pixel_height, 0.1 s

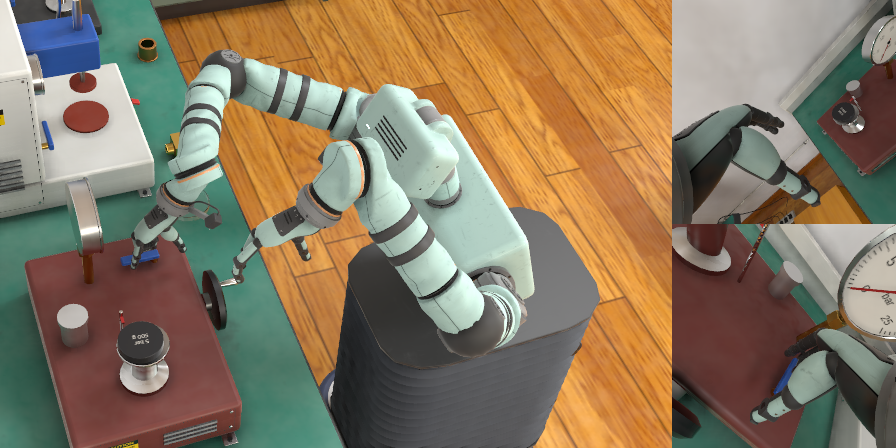R -152 1549 1237, 13 99 5, -91 14 -39, 53, tips 13 -6 105, 12 84 105, 6 37 62. L 39 1218 973, 0 100 0, 93 0 37, 81, tips 13 10 103, 18 -89 104, 3 -89 105. Camera 1685, 8 75 65, 99 -10 0

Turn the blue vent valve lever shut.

R155257121500500500499t500501500i500500500m500500500 L271262467500500500500
